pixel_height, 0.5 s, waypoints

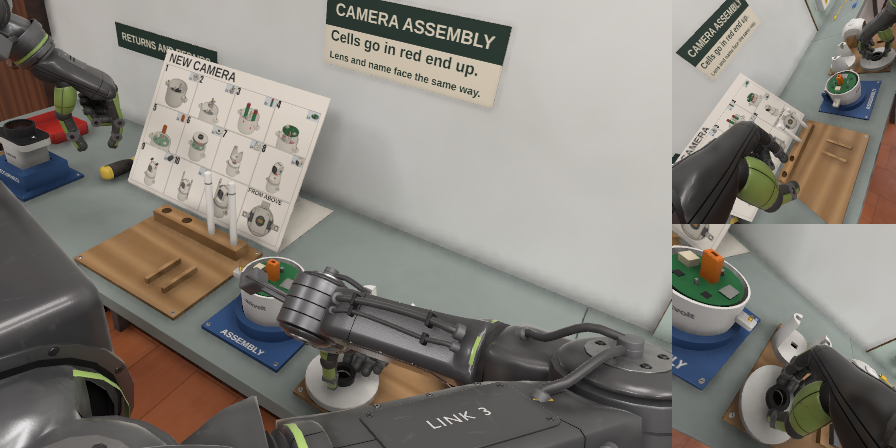R 52 575 508, 0 100 0, 55 0 84, 31, tips 15 20 125, 21 67 125, 4 65 126, -12 62 122, -28 64 109. L -336 372 748, -1 100 0, -93 0 -37, 15, tips 15 -26 124, 15 -68 126, 6 -43 74, -10 -40 66, -21 -39 60. Base. Camera 608, 4 55 83, 100 -7 0

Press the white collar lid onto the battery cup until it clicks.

R346337092500500500482t501518496i500488498m500496498r500497500l500497500 L096140236500500500501t500500500i500500500m500500500r500500500l500500500 B500500500
